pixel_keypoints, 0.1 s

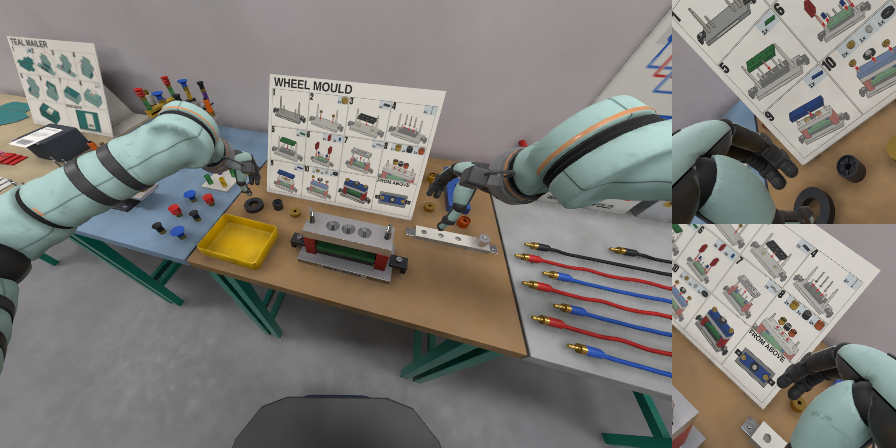R 176 -29 384, -26 60 76, 12 -76 64, 65, tips 12 0 104, 20 78 105, 5 78 105. L -198 -86 522, 0 65 76, -7 76 -65, 26, tips 13 -24 103, 20 -62 105, 5 -62 104. Base. Head 1 39. Camera 1303, 0 -64 -77

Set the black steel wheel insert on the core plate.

R693376468641503470626446483i500500500m500500500 L418379582428456564435432576t499511502i500496501m500496501 B500500500 E501500
